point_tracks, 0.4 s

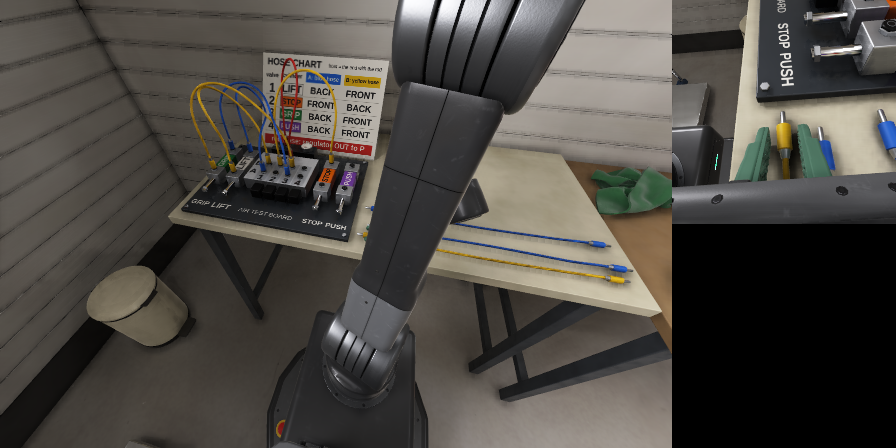R 89 25 636, -74 30 60, 23 -73 65, 26. Base. Head 13 48. Camera 506, 0 -67 -74
0: (414.2, 218.2, 0.564)
1: (368.9, 240.0, 0.621)
2: (371.3, 226.1, 0.651)
base: (0.000, 0.000, 0.000)
head: (0.228, 0.839)

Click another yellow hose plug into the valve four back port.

0: (414.3, 218.1, 0.565)
1: (369.6, 235.8, 0.630)
2: (370.7, 229.7, 0.643)
